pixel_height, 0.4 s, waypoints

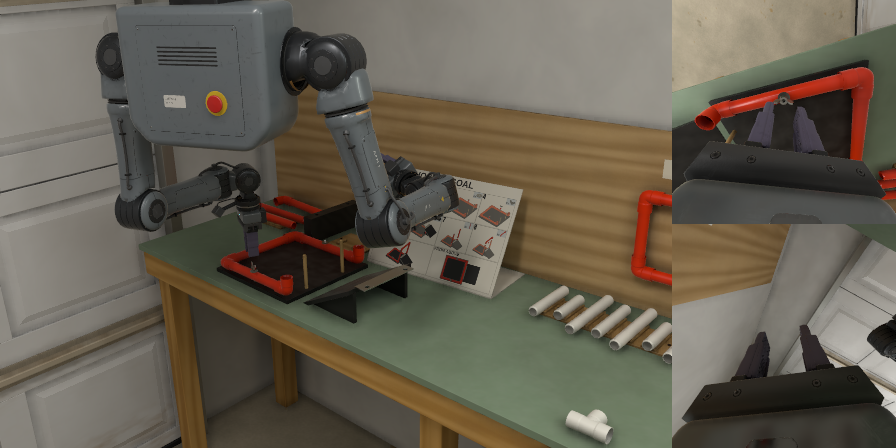R 86 541 1853, -52 -11 85, -73 57 -37, 44. L -265 764 1828, 0 100 0, -32 0 95, 30. Base. Camera 873, -1 36 93, 100 4 0

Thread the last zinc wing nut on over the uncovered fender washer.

R375164332 L251247114500444500500 B500500500
